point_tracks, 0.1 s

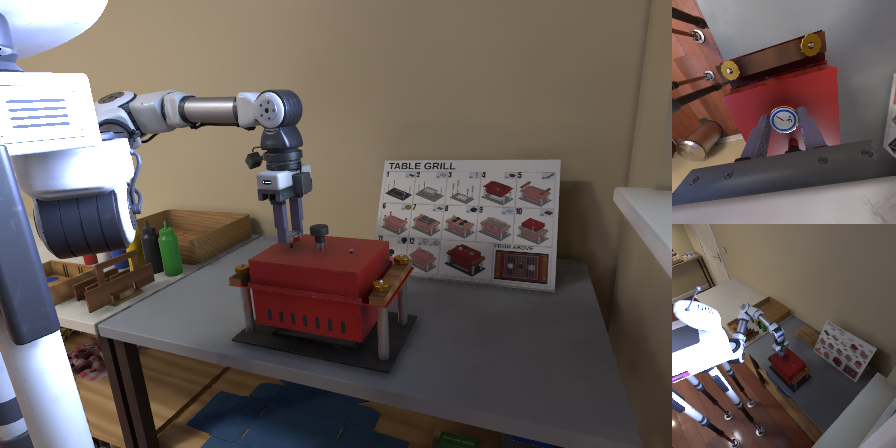R -85 16 787, 6 96 28, 44 -28 85, 38. Base. Camera 423, -6 -96 -28
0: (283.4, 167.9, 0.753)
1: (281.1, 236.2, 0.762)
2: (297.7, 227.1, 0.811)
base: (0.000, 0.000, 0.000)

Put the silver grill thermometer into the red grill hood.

0: (284.1, 174.9, 0.757)
1: (283.2, 242.0, 0.770)
2: (296.9, 234.1, 0.810)
